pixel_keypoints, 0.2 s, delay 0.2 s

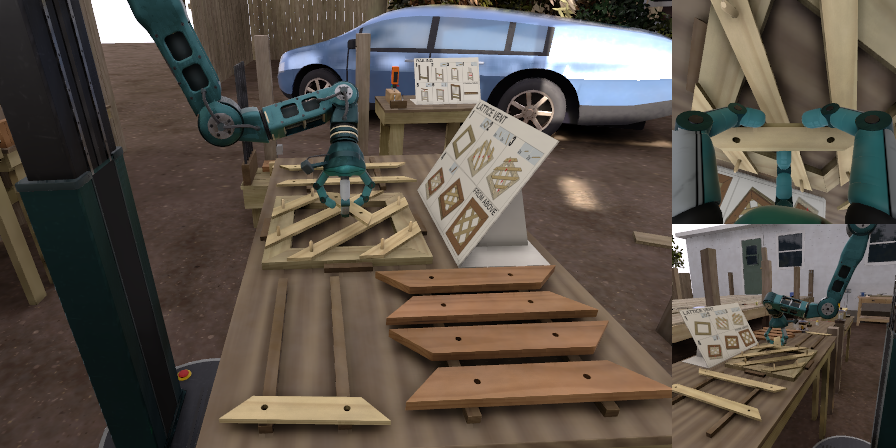R 19 -31 956, 1 89 45, -1 -45 89, 47, tips 0 -32 139, 27 16 138, -29 17 138. Base. Camera 1321, -1 -90 -45

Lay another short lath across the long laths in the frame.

R507403502508485509507471495t500502500i498498499m505497498 B593509613
